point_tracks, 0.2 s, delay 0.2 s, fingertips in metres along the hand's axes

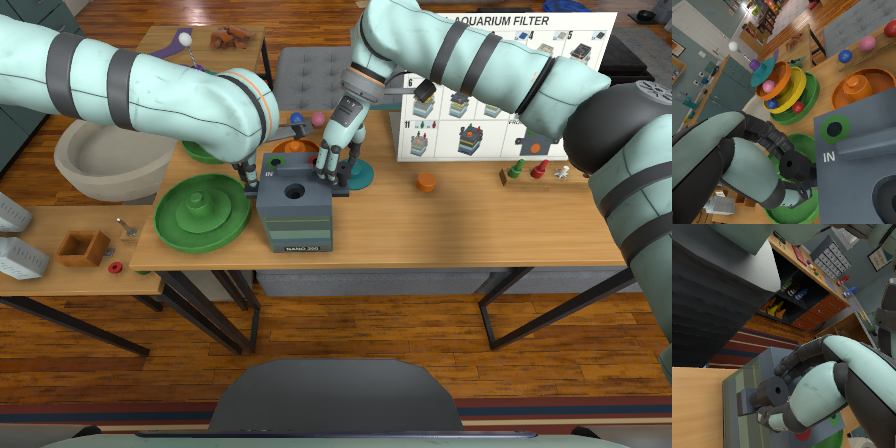R 9 -91 508, -1 55 83, -68 61 -41, 36, tips 13 15 105, 20 63 105, 6 63 105. L -148 -86 505, -1 55 84, 56 70 -45, 36, tips 13 -15 105, 20 -63 106, 6 -63 105. Base. Head 0 54. Camera 547, 0 -55 -83
0: (342.8, 104.2, 0.408)
1: (351.7, 158.9, 0.519)
2: (329.0, 177.0, 0.496)
3 thumb: (0.013, 0.015, 0.105)
4 index: (0.020, 0.063, 0.105)
5 middle: (0.006, 0.063, 0.105)
10: (222.6, 107.3, 0.404)
11: (252.0, 181.3, 0.492)
12: (237.5, 160.2, 0.518)
13 thumb: (0.013, -0.015, 0.105)
14 index: (0.020, -0.063, 0.106)
15 middle: (0.006, -0.063, 0.105)
base: (0.000, 0.000, 0.000)
head: (0.002, 0.951)

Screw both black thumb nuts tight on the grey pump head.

0: (342.9, 104.8, 0.409)
1: (352.0, 159.3, 0.521)
2: (329.3, 177.3, 0.498)
10: (223.8, 107.5, 0.407)
11: (252.7, 181.3, 0.494)
12: (238.2, 160.1, 0.520)
13 thumb: (0.012, -0.015, 0.105)
15 middle: (0.006, -0.064, 0.105)
head: (-0.001, 0.949)
